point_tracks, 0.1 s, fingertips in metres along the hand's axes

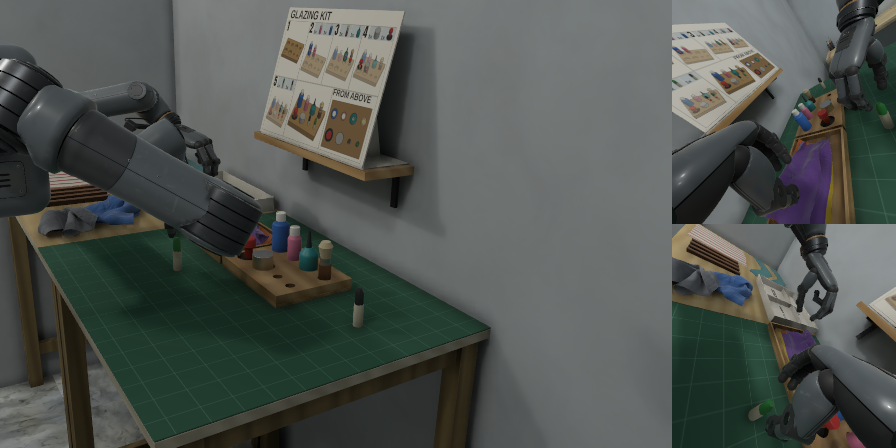R -331 2 1303, -5 95 31, 14 -30 94, 47, tips 17 15 124, 26 78 125, 6 78 125, -13 40 66. L -330 -113 1502, 20 95 23, -92 9 39, 28, tips 17 -24 123, 26 -69 125, 6 -69 124, -13 -40 66. Base. Camera 531, 5 -95 -32
0: (175.0, 168.1, 1.265)
1: (170.6, 229.1, 1.272)
2: (182.7, 219.4, 1.334)
3 thumb: (0.017, 0.015, 0.124)
4 index: (0.026, 0.078, 0.125)
5 middle: (0.006, 0.078, 0.125)
6 ring: (-0.013, 0.040, 0.066)
10: (185.8, 126.9, 1.475)
11: (190.0, 177.4, 1.512)
12: (206.7, 174.9, 1.493)
13 thumb: (0.017, -0.024, 0.123)
14 index: (0.026, -0.069, 0.125)
15 middle: (0.006, -0.069, 0.124)
16 ring: (-0.013, -0.040, 0.066)
base: (0.000, 0.000, 0.000)

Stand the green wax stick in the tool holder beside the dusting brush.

0: (172.9, 170.5, 1.265)
1: (168.3, 231.5, 1.272)
2: (180.6, 221.7, 1.334)
4 index: (0.027, 0.079, 0.125)
5 middle: (0.006, 0.079, 0.125)
10: (185.8, 126.9, 1.474)
11: (190.0, 177.3, 1.511)
12: (206.7, 174.9, 1.492)
